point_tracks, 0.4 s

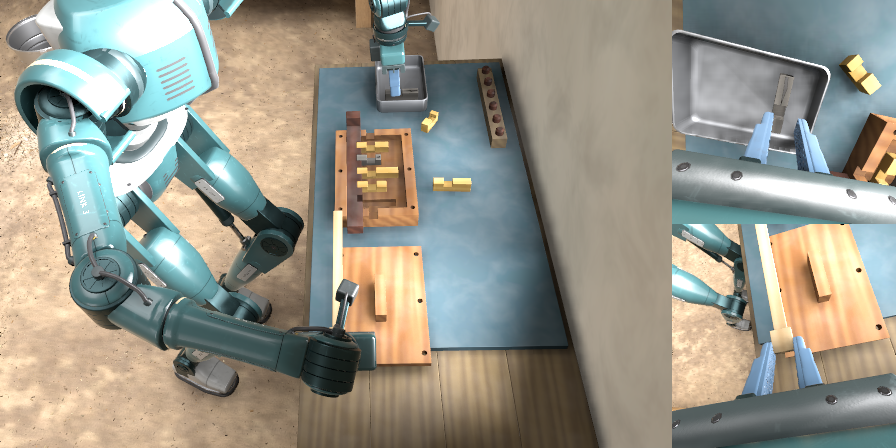R 1 177 974, 3 5 100, 100 -2 -3, 23. L 127 -299 1396, 13 63 77, -1 77 -63, 26. Base. Camera 1756, -5 -63 -77
0: (333.0, 352.4, 0.855)
1: (321.8, 340.9, 0.975)
2: (350.1, 340.7, 0.974)
10: (390.3, 36.7, 1.304)
11: (394.3, 91.0, 1.381)
12: (393.3, 77.4, 1.410)
base: (0.000, 0.000, 0.000)

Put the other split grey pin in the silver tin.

0: (333.4, 352.7, 0.855)
1: (327.2, 341.0, 0.975)
2: (345.4, 340.8, 0.974)
10: (376.7, 57.9, 1.225)
11: (381.8, 114.2, 1.302)
12: (381.1, 99.2, 1.332)
